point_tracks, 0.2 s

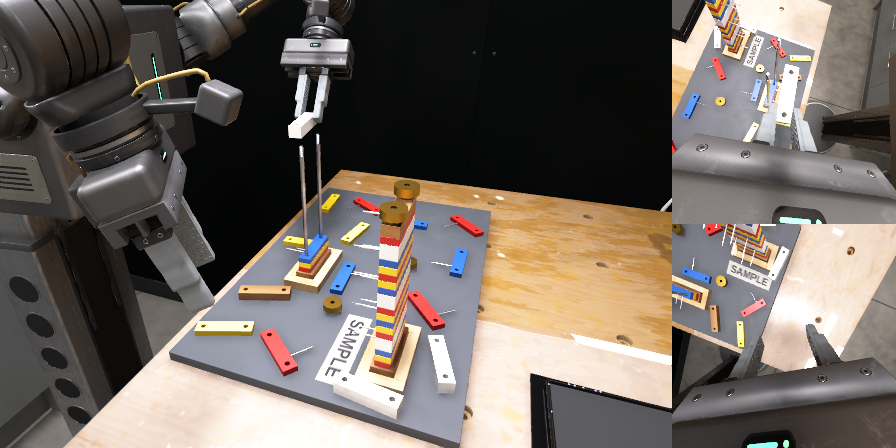R -122 43 380, 30 80 52, 24 46 -86, 60. L -44 -180 699, -15 98 -15, -97 -11 24, 19. Base. Camera 436, -1 -88 -48
0: (122.8, 150.8, 0.318)
1: (199.0, 248.5, 0.414)
2: (195.8, 298.8, 0.346)
10: (319.4, 45.1, 0.717)
11: (296.6, 111.9, 0.704)
12: (319.6, 113.2, 0.694)
base: (0.000, 0.000, 0.000)

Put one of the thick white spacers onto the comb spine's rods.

0: (122.7, 151.1, 0.318)
1: (198.9, 248.6, 0.414)
2: (195.7, 299.1, 0.346)
10: (317.5, 38.9, 0.681)
11: (292.5, 108.3, 0.668)
12: (309.4, 109.7, 0.660)
